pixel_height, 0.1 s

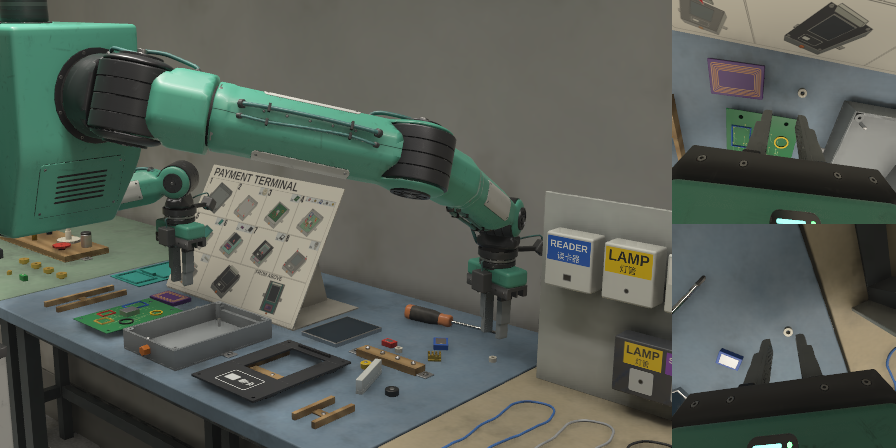R 284 578 1588, -1 100 1, 51 1 -86, 30. L -324 565 1867, -1 100 0, 72 1 -70, 30. Base. Camera 638, 0 23 97, 100 0 0

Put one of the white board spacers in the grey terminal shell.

R495340038500500500500 L196288050500500500500 B500500500
